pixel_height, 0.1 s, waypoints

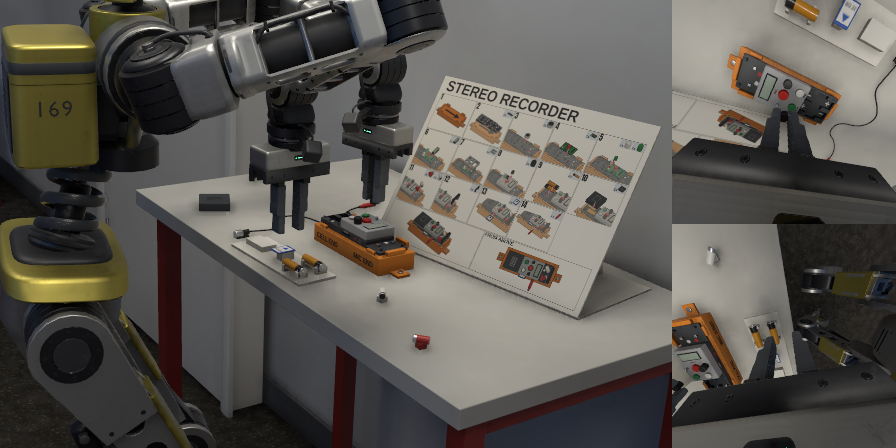R -49 517 1479, 0 100 0, -81 0 -59, 24. L 83 513 1629, -1 100 0, -71 -1 70, 12. Base. Camera 615, 1 33 94, 100 -4 0

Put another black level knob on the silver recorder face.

R287222098500500500500 L377201091500494500495 B500500500
